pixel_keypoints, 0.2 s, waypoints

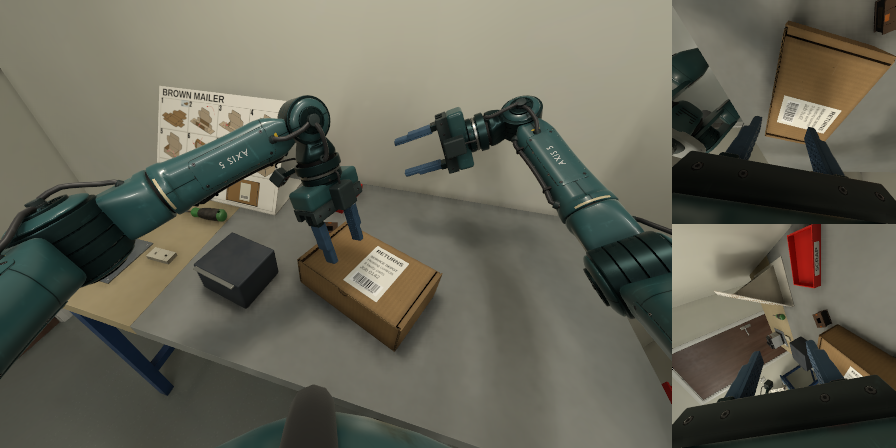R 147 -141 596, -87 21 44, 41 81 42, 60. L 14 34 486, 29 86 43, 64 -50 58, 60. Base. Head -4 41. Camera 1355, 0 -76 -66

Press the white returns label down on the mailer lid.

R629369500 L457413489496495490464532489
